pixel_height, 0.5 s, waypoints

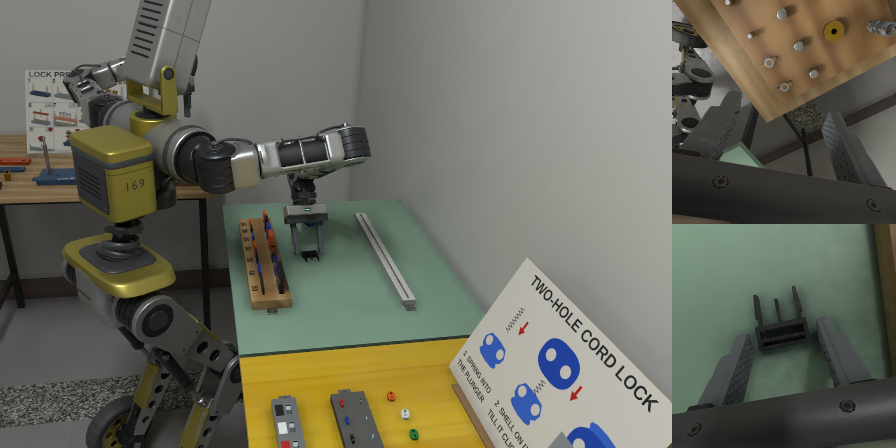R -20 774 1365, 15 86 -48, -95 0 -30, 54. L -465 566 1810, 0 100 0, 53 0 85, 70. Base. Camera 790, 3 45 89, 100 -7 0

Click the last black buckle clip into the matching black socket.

R308248017500499500477 L177115223 B500500500
